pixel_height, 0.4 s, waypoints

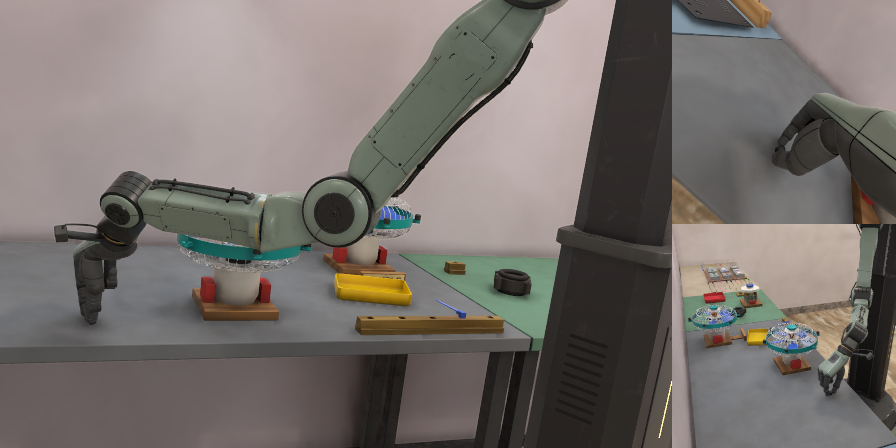R -382 444 1208, -2 100 4, -52 -4 85, 5, tips 20 39 149, 21 73 151, 8 53 78, -14 51 70. Base. Camera 466, 2 20 98, 99 -12 0

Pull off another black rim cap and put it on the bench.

R103274080499516500513t499492500i499509499m499501507r500498509 B500500500
